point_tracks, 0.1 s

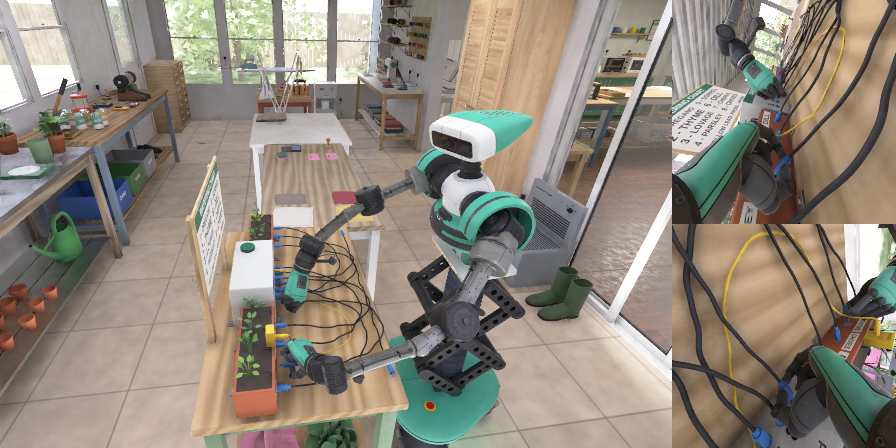R -166 260 1222, -62 54 57, 17 80 -58, 3, tips 18 33 107, 18 57 108, 7 45 63, -10 43 56, -22 42 51. L -128 384 1005, -62 60 50, 15 72 -68, 2, tips 17 -34 106, 19 -58 108, 6 -45 63, -10 -43 55, -22 -41 51. Base. Camera 864, 3 -87 -49
0: (305.3, 285.6, 1.153)
1: (284.2, 298.6, 1.228)
2: (284.8, 304.9, 1.215)
3: (0.018, 0.033, 0.107)
4: (0.018, 0.057, 0.108)
5: (0.007, 0.045, 0.063)
6: (-0.010, 0.043, 0.056)
7: (-0.022, 0.042, 0.051)
10: (314.0, 345.5, 0.945)
11: (287.9, 368.8, 0.997)
12: (287.4, 360.7, 1.013)
13: (0.017, -0.034, 0.106)
14: (0.019, -0.058, 0.108)
15: (0.006, -0.045, 0.063)
16: (-0.010, -0.043, 0.055)
17: (-0.022, -0.041, 0.051)
base: (0.000, 0.000, 0.000)

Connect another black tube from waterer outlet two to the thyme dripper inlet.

0: (304.1, 286.1, 1.153)
1: (283.1, 299.5, 1.227)
2: (283.6, 305.2, 1.215)
3: (0.019, 0.041, 0.103)
4: (0.020, 0.049, 0.104)
5: (0.007, 0.044, 0.063)
7: (-0.021, 0.041, 0.052)
10: (312.0, 346.3, 0.946)
11: (286.0, 369.3, 0.999)
12: (285.6, 361.8, 1.013)
13: (0.018, -0.040, 0.103)
14: (0.020, -0.051, 0.104)
15: (0.007, -0.044, 0.063)
16: (-0.010, -0.043, 0.056)
17: (-0.021, -0.041, 0.051)
